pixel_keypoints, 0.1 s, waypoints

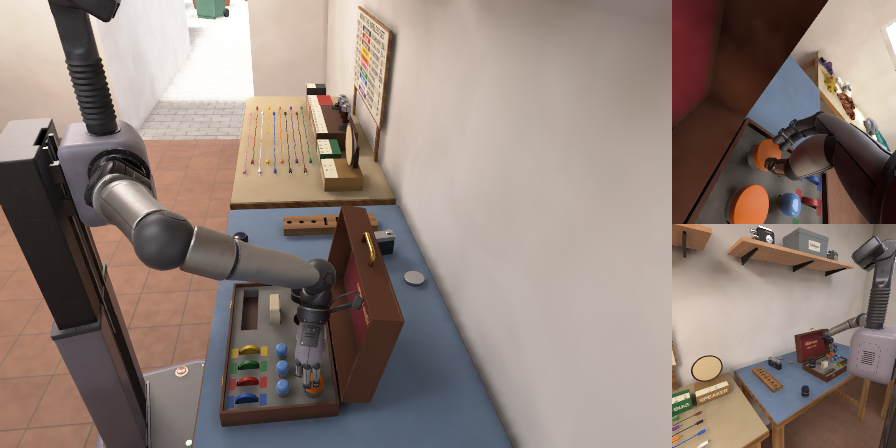R -44 302 843, -4 82 58, -15 56 -81, 19, tips 12 24 105, 20 55 105, 5 55 105, -8 34 55. Base. Camera 803, 4 -83 -56

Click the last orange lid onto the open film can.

R478664500479714497475734503t500503499i500497500m500498500r500500499 B500500500
